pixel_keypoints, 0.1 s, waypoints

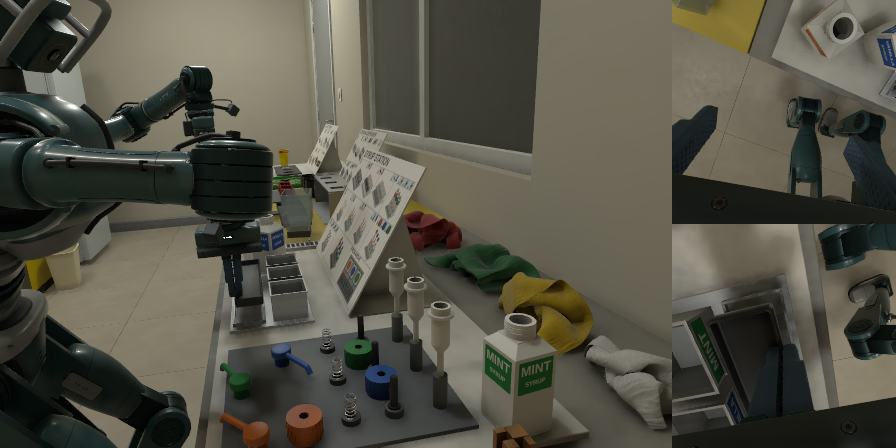R -185 120 839, 6 96 26, -98 10 -17, 2. L -324 -147 1151, 6 96 26, 36 22 -91, 110. Base. Camera 392, -5 -97 -26

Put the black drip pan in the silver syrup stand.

R393508501404599501395601502 L365339500374416500369408500 B500500500
